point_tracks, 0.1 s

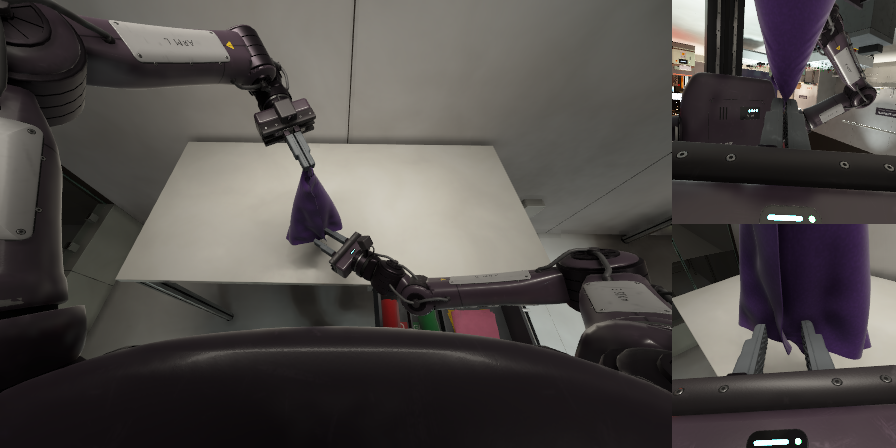R -35 39 648, -76 -42 50, 64 -65 41, 34. L -57 -122 459, 47 88 -10, 86 -43 27, 2. Base. Head 0 58. Camera 1641, 0 -53 -85
0: (357.0, 258.2, 0.588)
1: (316.0, 243.6, 0.637)
2: (328.8, 230.4, 0.659)
10: (279.5, 111.6, 0.472)
11: (311.2, 159.8, 0.462)
12: (301.1, 163.7, 0.456)
base: (0.000, 0.000, 0.000)
head: (0.000, 1.013)

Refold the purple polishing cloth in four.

0: (356.0, 258.2, 0.588)
1: (315.4, 243.3, 0.638)
2: (328.3, 230.3, 0.660)
10: (279.5, 111.6, 0.472)
11: (311.5, 159.6, 0.462)
12: (300.9, 163.8, 0.456)
head: (0.000, 1.012)
